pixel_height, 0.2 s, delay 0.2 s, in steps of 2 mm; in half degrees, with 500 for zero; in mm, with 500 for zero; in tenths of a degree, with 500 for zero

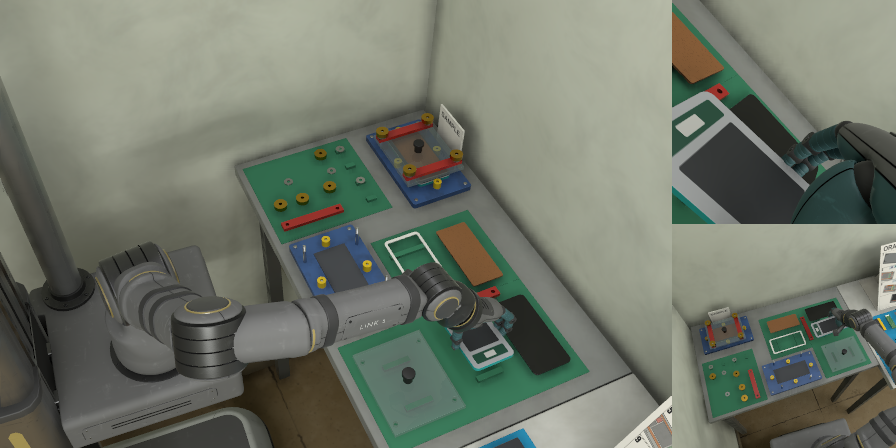R 223 1050 695, 0 100 0, 92 0 40, 66, tips 12 2 104, 18 80 105, 4 80 105. Base. Camera 1923, 0 75 66, 100 0 0

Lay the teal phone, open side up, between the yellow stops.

R420297445501500500485t503538493i499474499m500487500
